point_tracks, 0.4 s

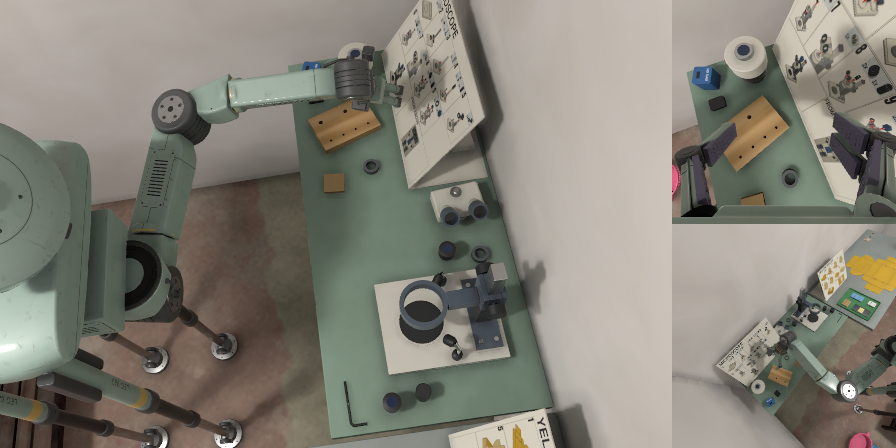R 83 -300 1383, 21 -10 97, 97 18 -19, 112. Base. Camera 1295, -10 -42 -90
0: (362.3, 87.1, 1.266)
1: (343.3, 89.3, 1.395)
2: (398.9, 97.3, 1.370)
base: (0.000, 0.000, 0.000)

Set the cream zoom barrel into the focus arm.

0: (357.1, 58.3, 1.325)
1: (332.7, 68.0, 1.450)
2: (387.2, 65.2, 1.437)
